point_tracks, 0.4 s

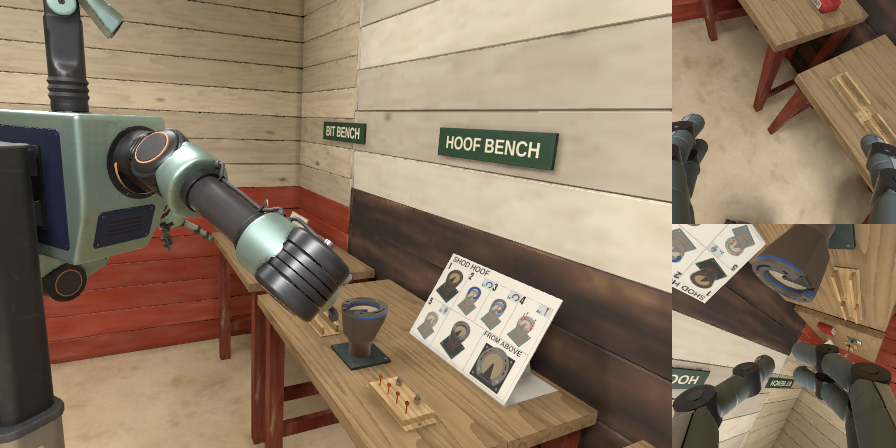R 2 153 1124, 27 12 95, -88 44 20, 15, tips 0 -17 146, 12 15 146, -12 15 146. L -472 54 1443, 29 61 74, 96 -15 -25, 126, tips 0 75 145, 12 -74 147, -12 -74 147. Base. Camera 675, 4 -97 -22
0: (321.2, 284.6, 1.010)
1: (341.8, 281.2, 1.121)
2: (329.7, 286.9, 1.128)
3: (0.000, -0.017, 0.146)
4: (0.012, 0.015, 0.146)
5: (-0.012, 0.015, 0.146)
10: (166.6, 216.6, 1.354)
11: (208.0, 236.6, 1.424)
12: (168.2, 243.1, 1.461)
13: (0.000, 0.075, 0.145)
14: (0.012, -0.074, 0.147)
15: (-0.012, -0.074, 0.147)
base: (0.000, 0.000, 0.000)

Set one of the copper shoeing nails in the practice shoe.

0: (320.4, 290.5, 1.002)
1: (343.8, 288.7, 1.109)
2: (331.2, 293.9, 1.118)
10: (166.8, 216.6, 1.354)
11: (208.1, 236.6, 1.424)
12: (168.4, 243.2, 1.461)
13: (0.000, 0.074, 0.146)
14: (0.012, -0.073, 0.146)
15: (-0.012, -0.073, 0.147)
